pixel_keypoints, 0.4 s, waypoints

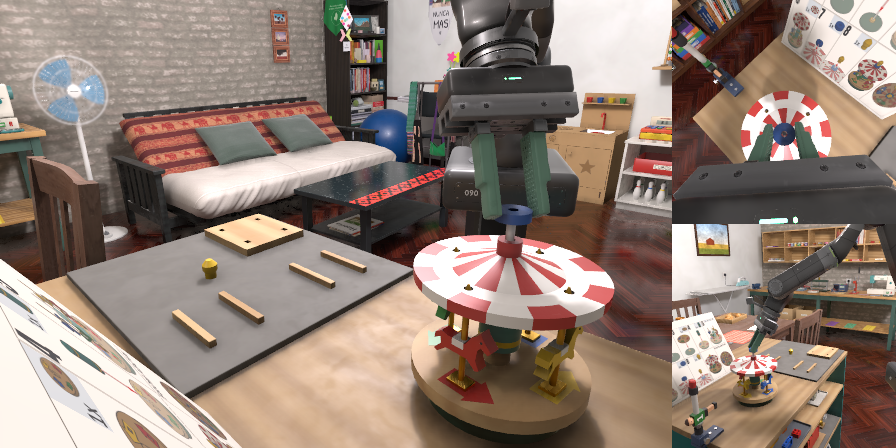R 158 -18 390, 4 98 -18, -100 4 -2, 30. Base. Camera 325, -3 -94 -34

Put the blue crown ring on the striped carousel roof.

R662298507700482508651485508 B500500500
